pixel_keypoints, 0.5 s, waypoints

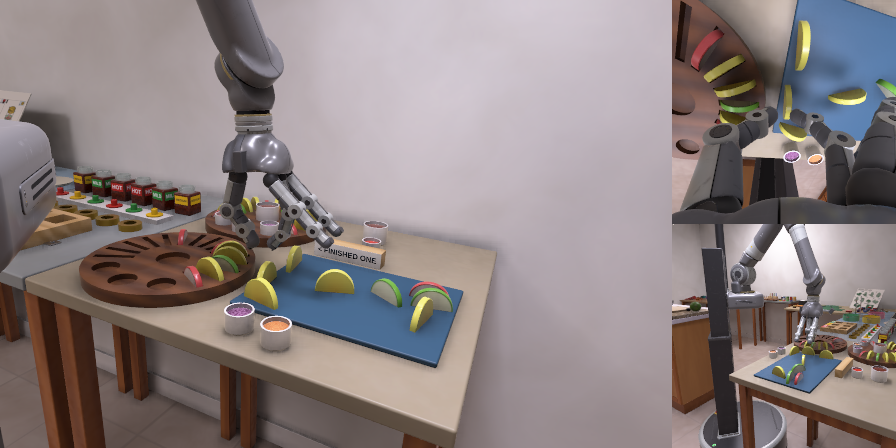R -126 22 724, 3 96 27, 96 5 -26, 15, tips 0 -20 176, 30 123 159, 0 18 178, -30 123 159. Base. Camera 333, 7 -95 -29

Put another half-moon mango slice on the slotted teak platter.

R426422494423526493439527494t500500500i500502498m500500500r500502498 B500500500
